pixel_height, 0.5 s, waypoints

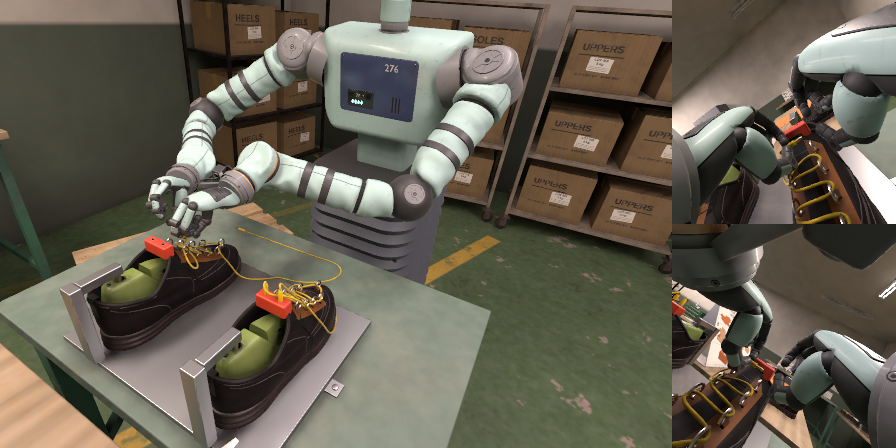R -276 343 560, 6 59 -81, -19 -79 -58, 6, tips 14 26 91, 15 52 92, 5 36 62. L -239 357 533, -44 80 -40, 28 55 79, 0, tips 15 -31 90, 16 -44 91, 5 -38 53. Base. Camera 491, 3 50 86, 100 -6 0

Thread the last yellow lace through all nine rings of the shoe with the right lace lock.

R161234127493483474501t500500500i500500500m500500500 L181244124490485474500t502489494i502511494m500500500 B500500500
